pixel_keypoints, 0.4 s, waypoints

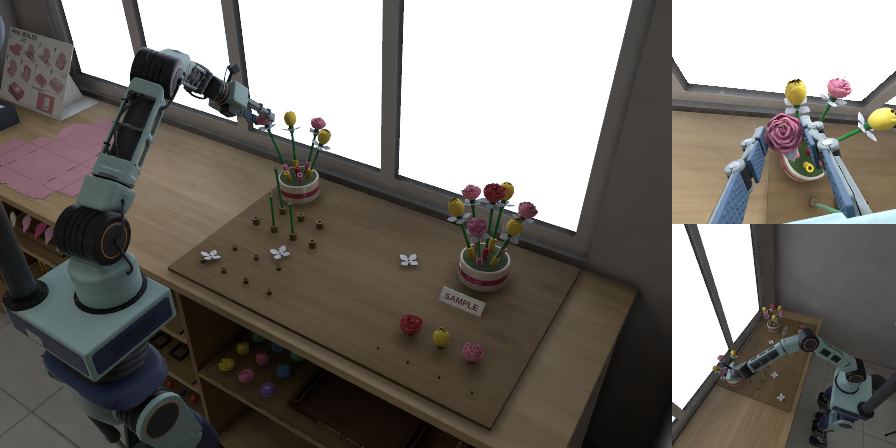R -223 -320 1914, 52 23 82, 85 -8 -51, 45. Base. Camera 1152, -3 -80 -60

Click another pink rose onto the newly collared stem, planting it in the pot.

R401322502419346501434342504 B500500500
